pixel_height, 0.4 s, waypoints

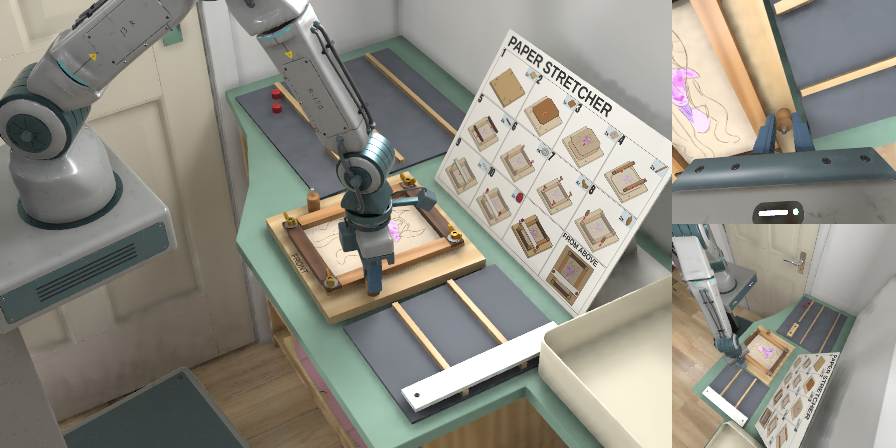R -10 1014 1068, 0 100 0, 21 0 -98, 20. Base. Camera 1065, -4 64 76, 100 7 0

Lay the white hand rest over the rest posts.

R372278049500500500518 B500500500
